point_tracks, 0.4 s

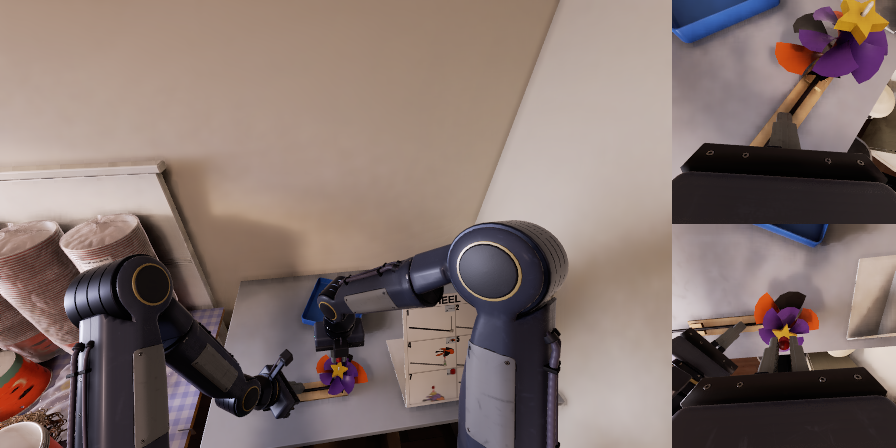R 7 333 639, 0 82 57, 99 -7 10, 15. L -101 448 691, 45 46 77, 64 44 -63, 0. Base. Camera 793, 0 -82 -57
0: (338.0, 327.1, 0.571)
1: (330.9, 355.9, 0.637)
2: (344.6, 354.2, 0.641)
10: (269.6, 389.3, 0.599)
11: (300.0, 390.5, 0.685)
12: (296.0, 384.2, 0.697)
base: (0.000, 0.000, 0.000)

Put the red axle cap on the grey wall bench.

0: (334.7, 296.7, 0.635)
1: (331.3, 325.5, 0.703)
2: (338.4, 324.7, 0.705)
10: (269.9, 389.2, 0.600)
11: (300.0, 390.7, 0.686)
12: (296.0, 384.5, 0.698)
